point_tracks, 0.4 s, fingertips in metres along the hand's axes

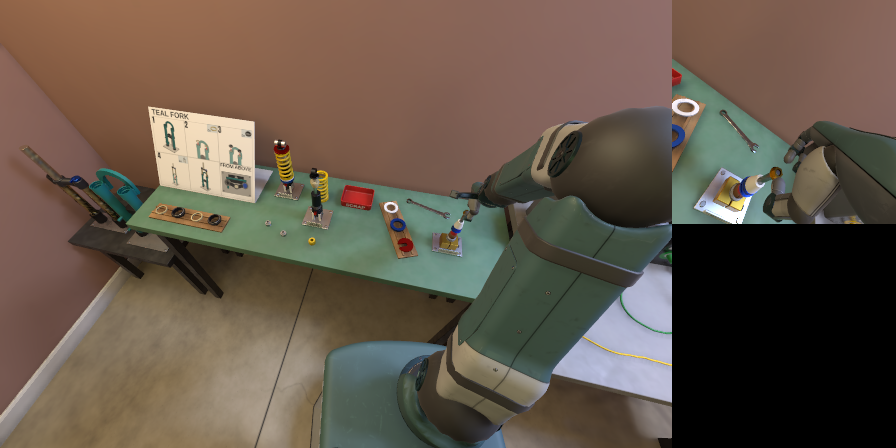R 391 -36 793, 2 62 79, 41 -72 56, 14, tips 18 26 107, 17 68 108, 7 44 74. Base. Camera 798, 0 -60 -80
0: (484.4, 180.8, 0.699)
1: (466.5, 215.0, 0.784)
2: (468.1, 206.9, 0.803)
3 thumb: (0.018, 0.026, 0.107)
4 index: (0.017, 0.068, 0.108)
5 middle: (0.007, 0.044, 0.074)
base: (0.000, 0.000, 0.000)

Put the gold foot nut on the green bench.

0: (482.8, 186.8, 0.704)
1: (464.3, 217.9, 0.796)
2: (466.6, 209.3, 0.813)
